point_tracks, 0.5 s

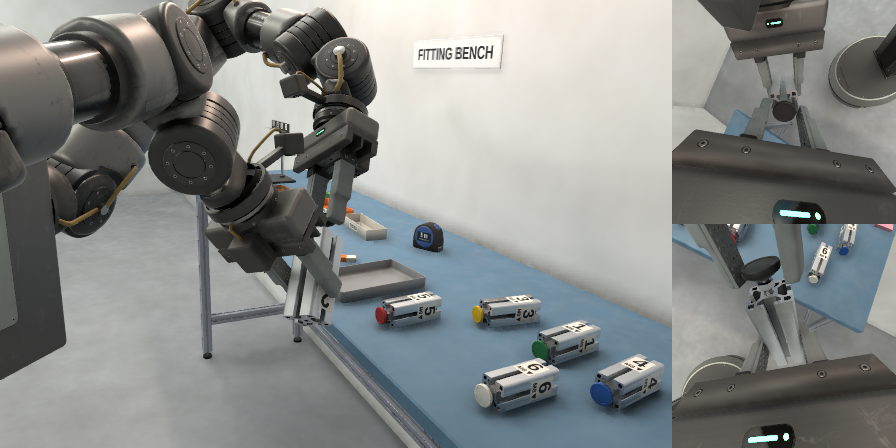R -26 68 621, 47 68 57, 83 -12 -54, 40. L -14 -7 655, -14 90 -41, -60 26 76, 38. Camera 419, 2 -97 -26
0: (250.7, 209.1, 0.553)
1: (289.8, 286.3, 0.637)
2: (333.9, 282.9, 0.605)
10: (336.9, 130.6, 0.705)
11: (308.8, 223.3, 0.677)
12: (338.0, 210.1, 0.633)

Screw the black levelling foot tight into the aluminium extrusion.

0: (250.2, 208.8, 0.553)
1: (293.0, 285.7, 0.634)
2: (329.6, 282.8, 0.607)
10: (336.4, 130.6, 0.704)
11: (297.9, 212.2, 0.652)
12: (346.7, 222.1, 0.659)
